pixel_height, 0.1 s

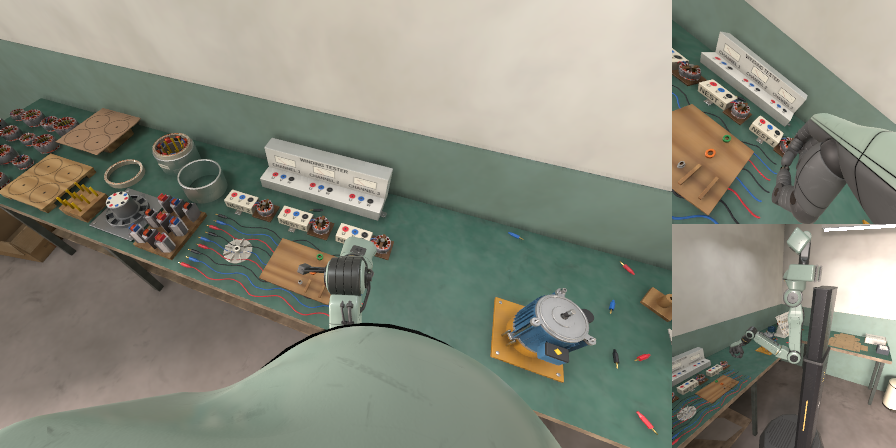R 40 744 380, 0 100 4, 32 -3 95, 0, tips 22 42 129, 24 68 131, 8 53 82, -14 49 73. Base. Head 19 54. Camera 923, 0 81 58, 100 0 0

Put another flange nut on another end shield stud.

R368268207499500499500t500503499i500499499m500500500r500500500 B500500500 E499500
